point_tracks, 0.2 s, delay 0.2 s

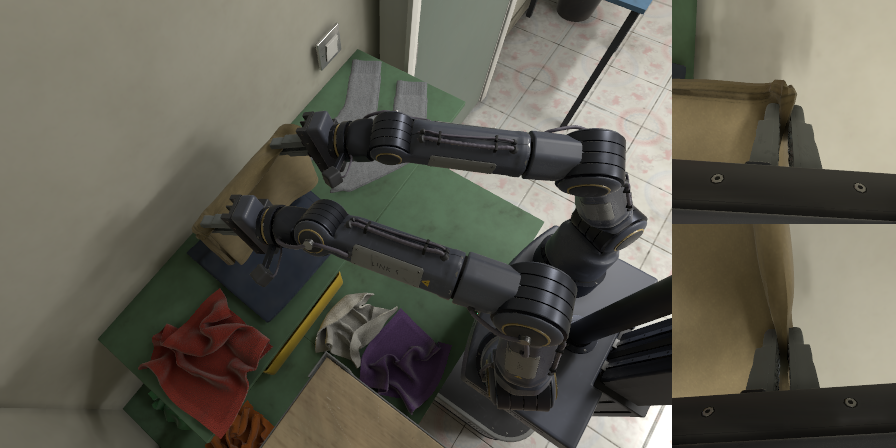R -106 -145 822, -88 -2 47, -38 -55 -74, 7. L -219 1 770, -88 -2 47, -38 -55 -74, 7. Base. Camera 2070, -10 -39 -91
0: (335.1, 141.5, 0.766)
1: (282.0, 150.5, 0.833)
2: (275.1, 140.6, 0.812)
10: (265.9, 225.0, 0.714)
11: (205.9, 219.1, 0.760)
12: (214.8, 227.5, 0.780)
base: (0.000, 0.000, 0.000)

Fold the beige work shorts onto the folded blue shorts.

0: (315.1, 145.2, 0.784)
1: (261.4, 150.4, 0.842)
2: (255.4, 141.6, 0.822)
10: (246.6, 227.8, 0.732)
11: (186.4, 220.1, 0.771)
12: (194.3, 227.2, 0.790)
